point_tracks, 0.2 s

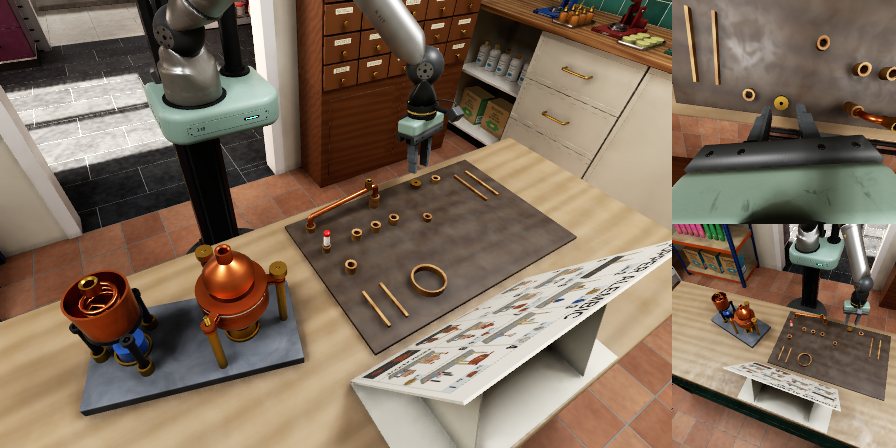R 198 -144 895, 7 80 59, -72 46 -52, 35. Base. Camera 588, 4 -72 -69
0: (420.6, 114.4, 0.823)
1: (424.4, 158.9, 0.909)
2: (410.5, 167.4, 0.880)
base: (0.000, 0.000, 0.000)

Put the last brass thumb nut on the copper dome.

0: (418.7, 124.9, 0.844)
1: (422.9, 167.0, 0.931)
2: (409.7, 176.0, 0.901)
